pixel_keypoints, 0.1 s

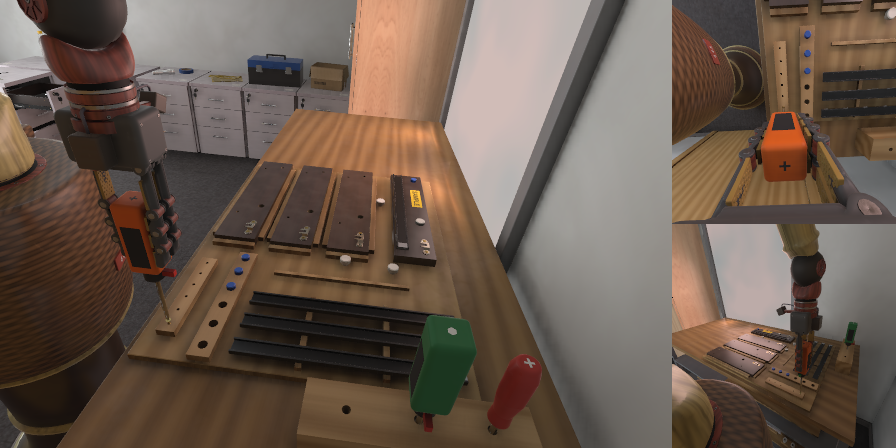R -254 26 481, -5 83 55, 99 11 -7, 41. Base. Camera 487, 6 -83 -55

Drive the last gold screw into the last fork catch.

R288406505297526503326532506 B500500500
